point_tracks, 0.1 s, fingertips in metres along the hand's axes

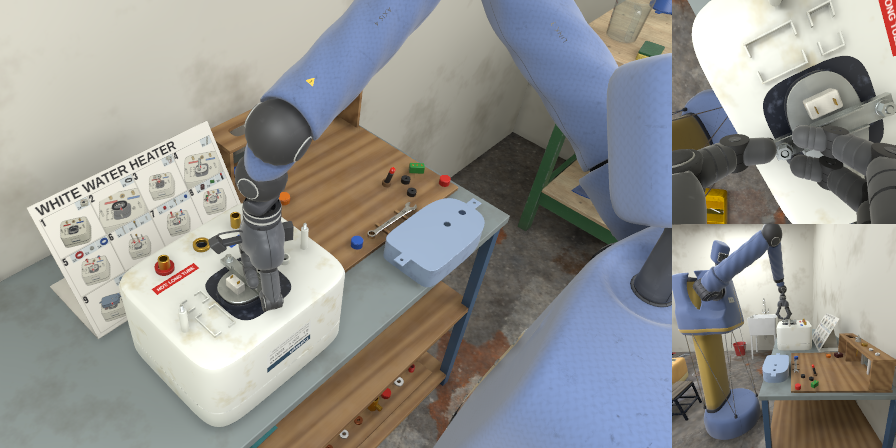R -127 116 1121, -7 71 70, -31 -68 66, 13, tips 0 -19 158, 15 17 160, -15 17 160. Base. Camera 1113, 7 -71 -70
0: (261.7, 242.2, 1.037)
1: (264.9, 296.7, 1.110)
2: (260.4, 282.6, 1.132)
3 thumb: (0.000, -0.019, 0.158)
4 index: (0.015, 0.017, 0.160)
5 middle: (-0.015, 0.017, 0.160)
base: (0.000, 0.000, 0.000)

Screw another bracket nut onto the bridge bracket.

0: (262.8, 243.3, 1.035)
1: (269.6, 296.5, 1.111)
2: (257.7, 285.1, 1.127)
4 index: (0.015, 0.016, 0.160)
